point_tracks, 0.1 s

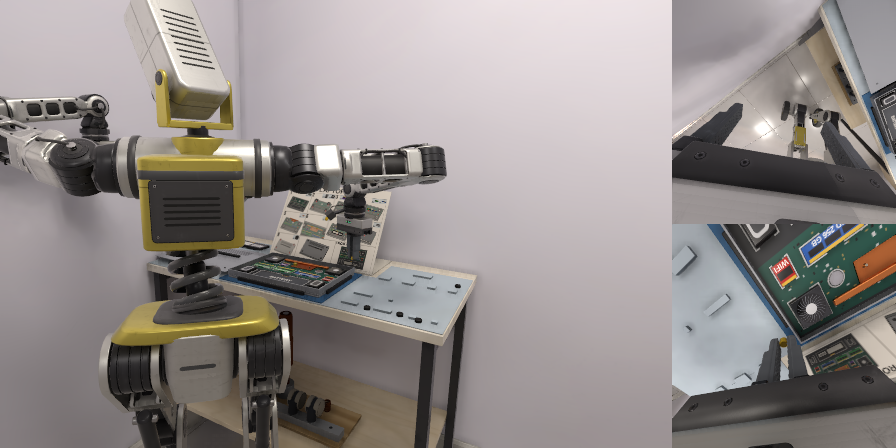R 54 95 1224, -2 98 21, -67 -16 72, 11. L -647 -106 1076, -3 98 20, 97 -2 24, 110. Base. Camera 427, 3 -98 -20
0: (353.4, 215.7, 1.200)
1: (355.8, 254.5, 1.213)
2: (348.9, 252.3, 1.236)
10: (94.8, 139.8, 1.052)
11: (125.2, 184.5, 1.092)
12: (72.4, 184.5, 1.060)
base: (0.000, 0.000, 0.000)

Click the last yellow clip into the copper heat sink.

0: (333.9, 214.0, 1.224)
1: (335.9, 252.0, 1.239)
2: (330.3, 250.2, 1.258)
